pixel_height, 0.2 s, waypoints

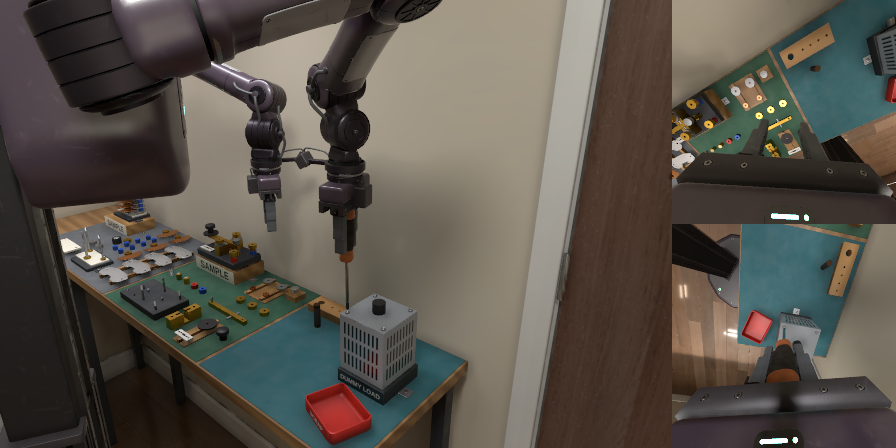R 13 348 816, 0 100 0, 46 0 89, 29. L -159 401 1069, 0 100 0, 24 0 -97, 44. Base. Camera 647, 0 36 93, 100 1 0

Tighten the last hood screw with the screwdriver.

R344242299500447500471 L269221247 B500500500
